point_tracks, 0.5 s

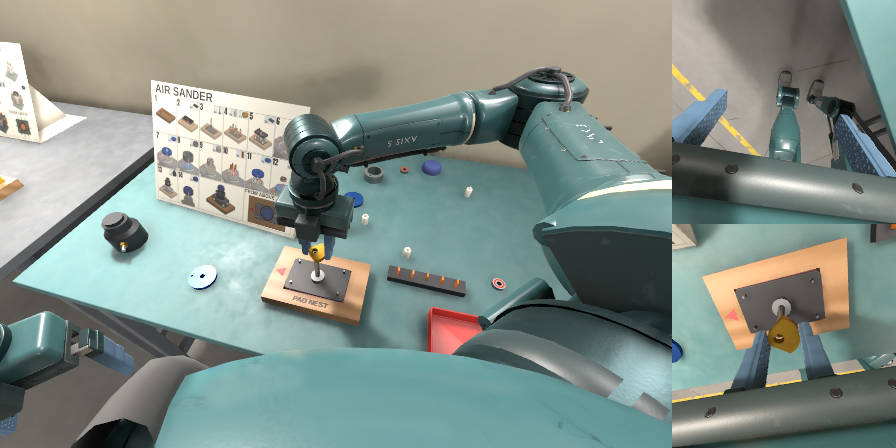R -33 45 493, -1 67 74, 97 20 -17, 31. L -318 199 327, 0 67 74, 87 -37 34, 110. Base. Head -30 48. Camera 529, 0 -67 -74
0: (313.5, 198.9, 0.404)
1: (303.1, 245.3, 0.497)
2: (330.1, 251.4, 0.489)
10: (-33.6, 359.3, 0.238)
11: (127.9, 361.0, 0.349)
12: (-3.6, 424.5, 0.305)
base: (0.000, 0.000, 0.000)
head: (-0.524, 0.838)

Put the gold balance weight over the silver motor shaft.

0: (314.4, 206.8, 0.416)
1: (311.9, 252.4, 0.507)
2: (322.5, 254.9, 0.503)
